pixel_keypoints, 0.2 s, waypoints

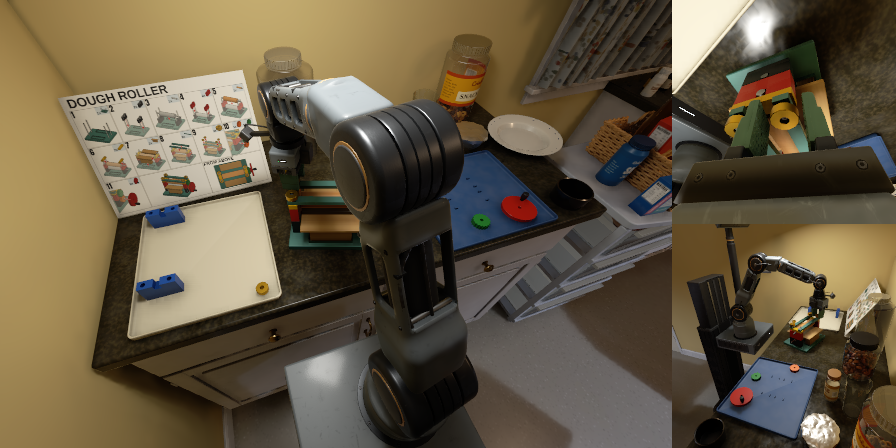R -99 -107 674, 0 63 78, 17 -77 62, 37. Base. Camera 602, 0 -63 -78

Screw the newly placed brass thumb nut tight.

R450363500460442501454418499 B500500500
